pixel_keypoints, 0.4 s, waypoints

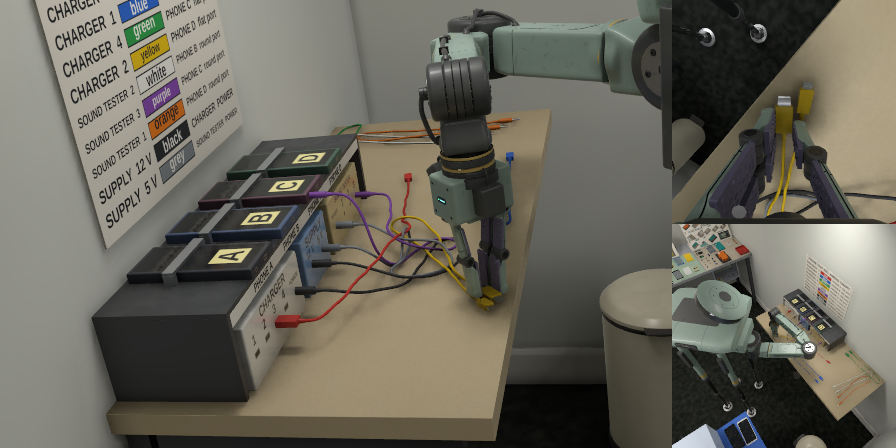R 183 69 1179, 17 91 38, -89 31 -34, 16. Base. Camera 1360, -17 -91 -38

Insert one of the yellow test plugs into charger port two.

R622401481641535478625542486
